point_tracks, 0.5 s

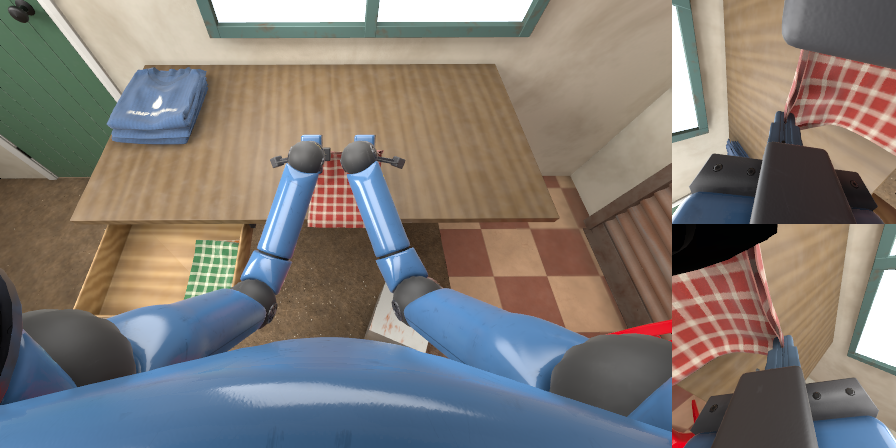R 93 -208 846, 20 -30 93, 0 -95 -31, 3. L -56 -208 845, 4 -31 95, 0 95 31, 3. Base. Camera 1595, 0 -47 -88
0: (362.8, 153.9, 0.734)
1: (367.4, 154.6, 0.850)
2: (367.6, 146.4, 0.843)
10: (310.6, 154.0, 0.731)
11: (315.4, 154.6, 0.849)
12: (315.3, 146.4, 0.842)
base: (0.000, 0.000, 0.000)

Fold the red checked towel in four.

0: (363.0, 162.9, 0.727)
1: (367.5, 165.4, 0.844)
2: (367.7, 157.2, 0.838)
10: (310.2, 162.8, 0.723)
11: (315.2, 164.9, 0.842)
12: (315.1, 157.7, 0.838)
